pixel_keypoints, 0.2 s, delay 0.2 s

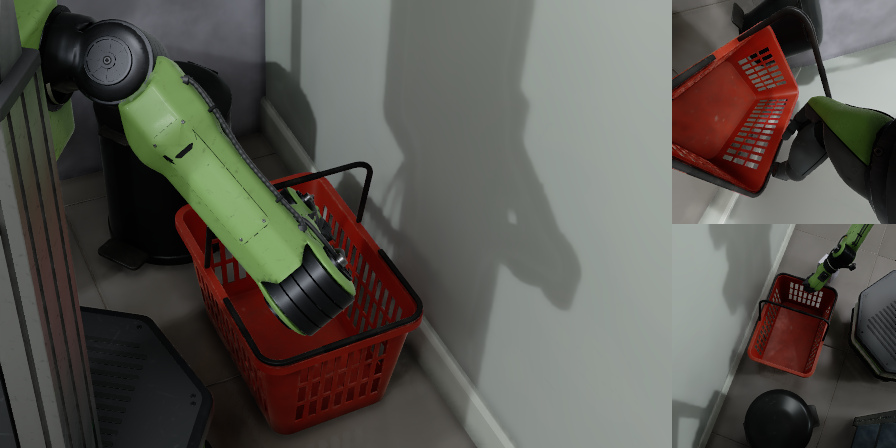R -15 57 1803, 53 58 62, -32 -54 78, 25, tips 14 19 124, 15 74 125, 6 43 74, -10 40 66. Camera 1603, 4 -75 -66

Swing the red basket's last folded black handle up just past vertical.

R469558503512635503503610503t500500500i500500500m500500500r500500500
